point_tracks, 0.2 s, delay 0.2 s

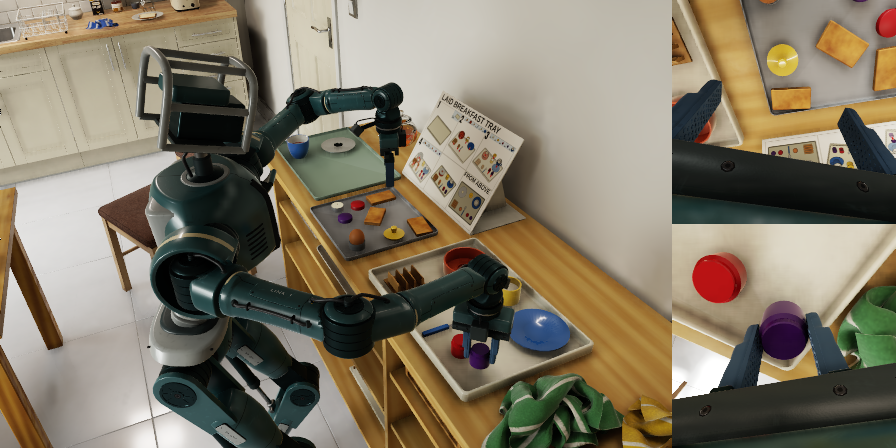R 296 266 1220, 7 83 55, 92 16 -36, 41. L 142 -141 1592, 6 84 54, 3 -54 84, 110. Base. Camera 976, -6 -84 -55
0: (482.9, 308.8, 1.154)
1: (464.3, 349.1, 1.231)
2: (494.2, 356.3, 1.209)
10: (387.3, 128.9, 1.527)
11: (386.9, 159.2, 1.646)
12: (389.1, 182.1, 1.538)
base: (0.000, 0.000, 0.000)

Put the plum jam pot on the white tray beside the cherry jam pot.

0: (481.6, 321.5, 1.172)
1: (459.9, 359.5, 1.252)
2: (496.4, 368.7, 1.224)
10: (387.2, 128.9, 1.527)
11: (386.9, 159.2, 1.647)
12: (389.0, 182.1, 1.538)
